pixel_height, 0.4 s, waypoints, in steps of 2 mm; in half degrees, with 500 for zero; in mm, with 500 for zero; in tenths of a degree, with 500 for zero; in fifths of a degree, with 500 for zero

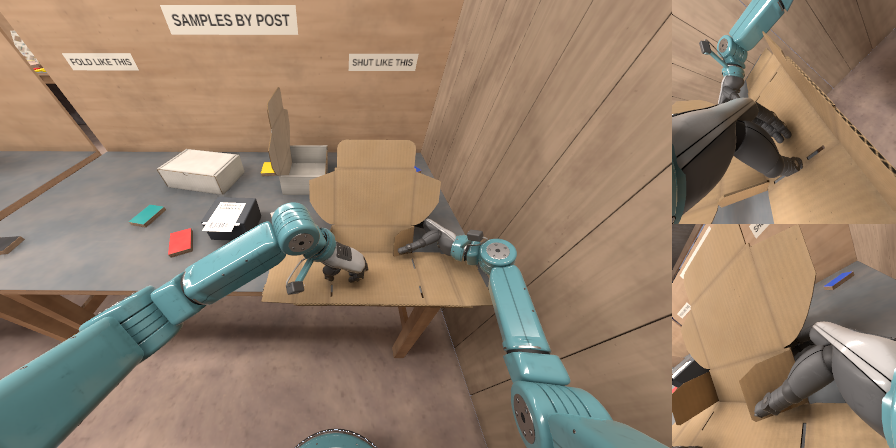R 176 458 414, -96 29 3, 6 8 100, 90, tips 15 -6 125, 21 99 125, 4 99 125. L 15 472 294, -11 97 20, -99 -10 -10, 35, tips 15 -21 125, 21 -70 126, 4 -73 125. Base. Head 0 45. Camera 1273, 0 71 71, 100 0 0

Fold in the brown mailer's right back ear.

R392232404513495499499t500501499i500500500m500500500 L340279395499500503508t500501500i501485501m500500500 B500500500
